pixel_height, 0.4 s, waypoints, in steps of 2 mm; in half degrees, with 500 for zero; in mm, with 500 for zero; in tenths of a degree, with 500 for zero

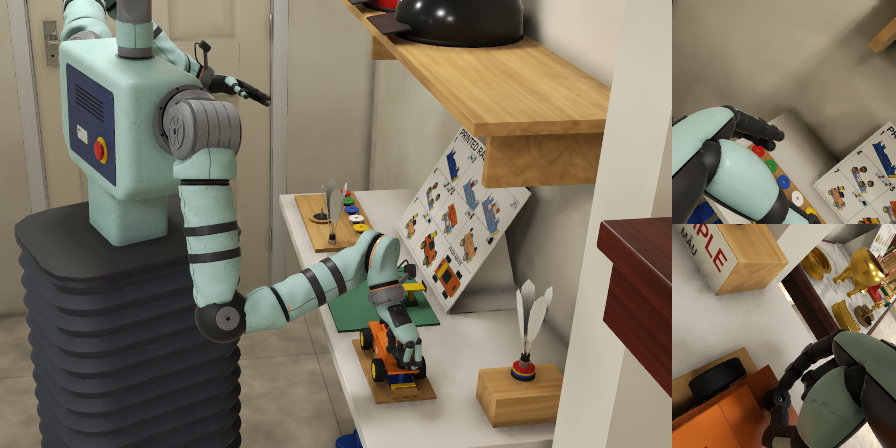R 146 894 1350, -3 100 6, 48 7 -88, 6, tips 11 26 90, 16 52 92, 5 38 52. L -169 641 2087, 80 25 -54, -45 -34 -83, 81, tips 13 10 103, 18 -89 104, 3 -89 105. Base. Camera 1747, 1 42 91, 100 -3 0

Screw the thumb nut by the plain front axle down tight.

R401362428500484500507t499495500i500503500m500500500 L255097553 B500500500
